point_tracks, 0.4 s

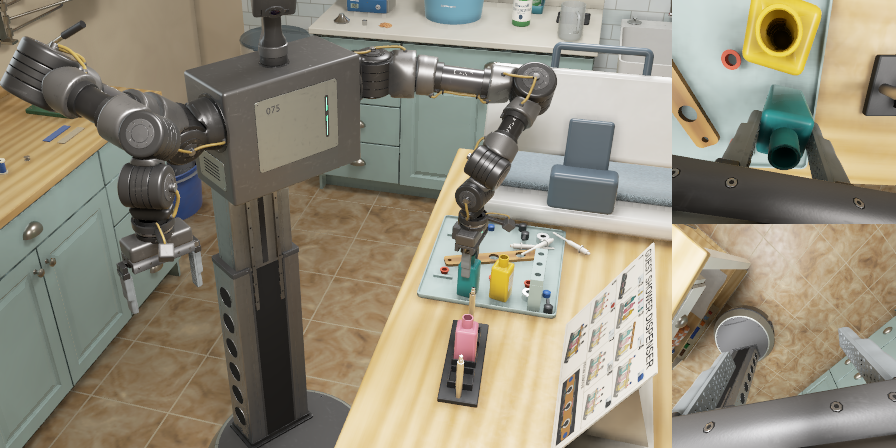R -292 116 1375, 3 85 53, -80 34 -49, 110. L 328 104 1966, 3 85 53, -46 48 -75, 45. Base. Camera 1230, -3 -85 -53
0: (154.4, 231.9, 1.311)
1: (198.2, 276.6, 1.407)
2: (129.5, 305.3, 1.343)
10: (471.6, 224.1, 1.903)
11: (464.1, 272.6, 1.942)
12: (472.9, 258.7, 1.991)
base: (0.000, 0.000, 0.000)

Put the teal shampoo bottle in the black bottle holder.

0: (154.5, 231.9, 1.311)
1: (198.3, 276.6, 1.407)
2: (129.6, 305.3, 1.343)
10: (474.6, 213.5, 1.872)
11: (469.7, 262.1, 1.914)
12: (473.1, 249.8, 1.958)
